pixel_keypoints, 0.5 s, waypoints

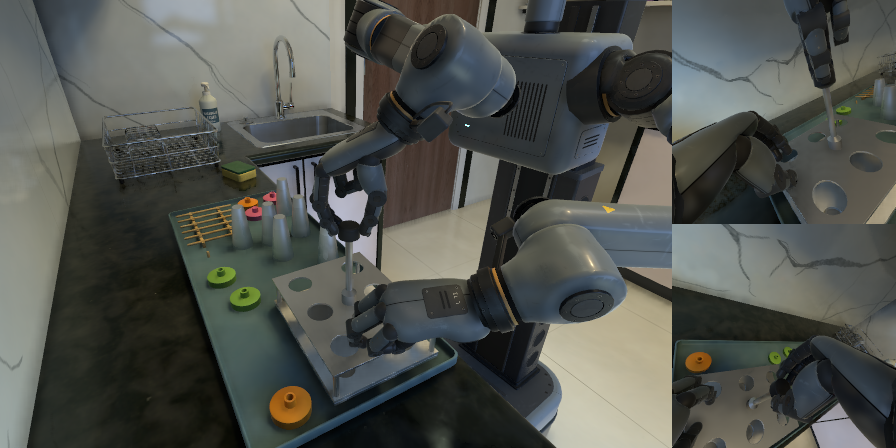R 17 0 497, 2 88 48, -95 -13 27, 24, tips 16 26 123, 25 66 125, 6 66 125, -14 42 56. L 52 135 475, -36 60 71, 93 18 32, 22, tips 17 -28 123, 25 -66 125, 6 -67 124, -13 -40 67. Base. Camera 428, -2 -88 -48

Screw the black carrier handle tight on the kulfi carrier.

R510362498531497512490500485t501494500i500505500m500506500r500499506 L592596505557667507523663503t498506501i500500500m500500500r500500500 B500500500
